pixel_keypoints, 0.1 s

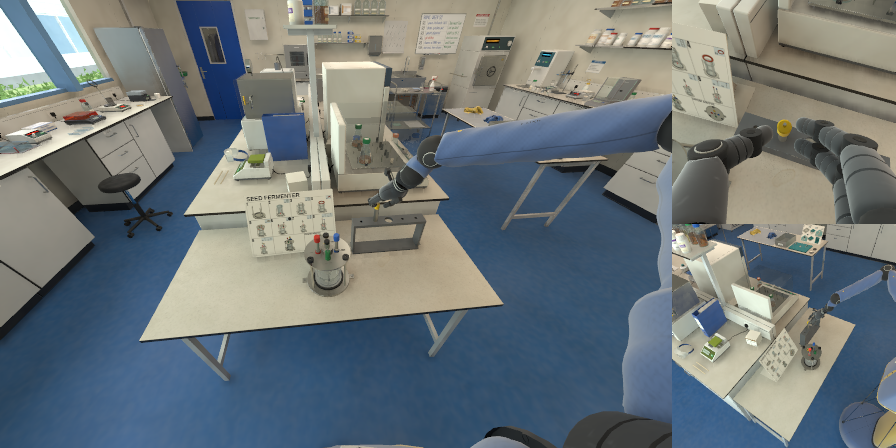R 188 -90 954, -20 26 95, 94 -23 26, 28, tips 0 -26 176, 15 25 178, -15 25 178. Base. Camera 1640, 0 -76 -65

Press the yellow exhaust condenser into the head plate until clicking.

R553455525537471524545468520t500500500i500501500m500500500 B500500500
